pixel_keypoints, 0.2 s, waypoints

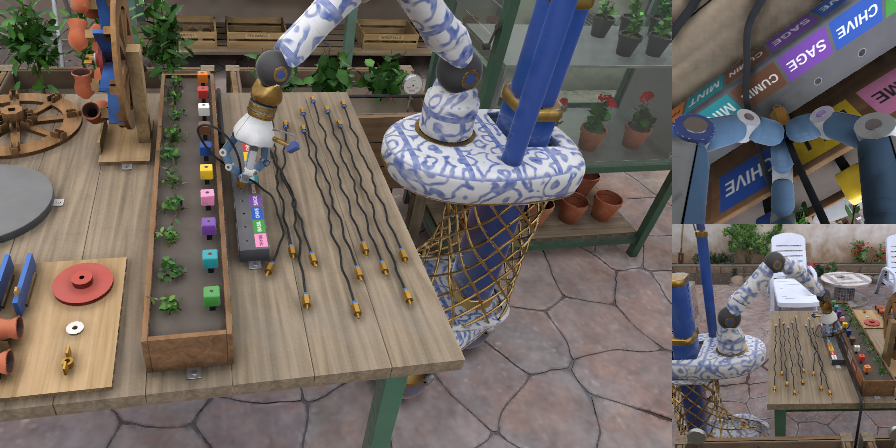R -209 -101 1272, -33 85 41, -69 8 -72, 5, tips 0 -9 130, 10 5 132, -10 4 131. Base. Camera 805, 9 -77 -63

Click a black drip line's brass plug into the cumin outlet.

R420356500408430498401431502t500503498i493497495m508497495 B500500500
